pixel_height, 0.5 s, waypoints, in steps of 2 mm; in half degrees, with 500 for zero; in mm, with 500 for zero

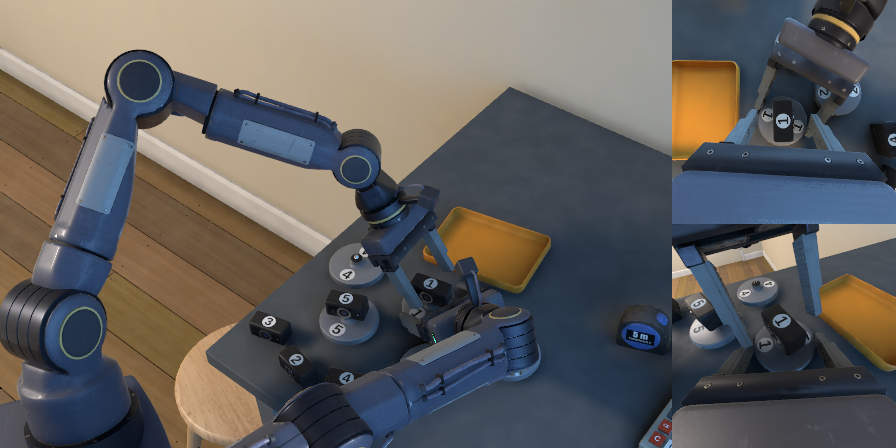R 12 1274 1094, -41 52 75, 88 0 48, 89. L 6 1232 1104, 40 87 -30, -60 0 -80, 74. Camera 2162, -8 70 71, 99 11 0

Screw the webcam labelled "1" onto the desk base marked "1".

R434305444500500500484 L428282465501409500500
